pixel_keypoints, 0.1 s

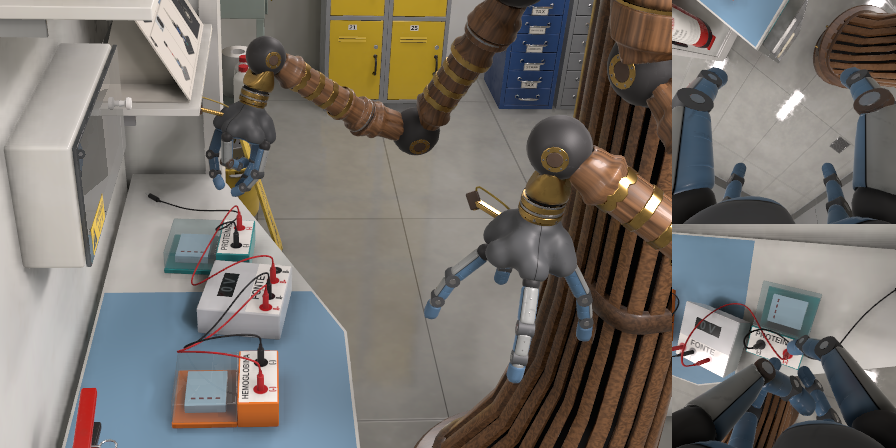R -227 -82 1995, -30 92 24, 46 -8 88, 0, tips 0 35 121, 19 0 178, 0 45 179, -20 0 179. L 247 137 1353, -13 83 54, 6 -54 84, 195, tips 0 110 179, 110 0 179, 0 -110 179, -110 0 179. Base. Camera 1127, 3 -85 -52

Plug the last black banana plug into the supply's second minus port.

R402344517383422517386421518t500500501i500500500m500500500r500500500 L690539500664576500677715500 B500500500
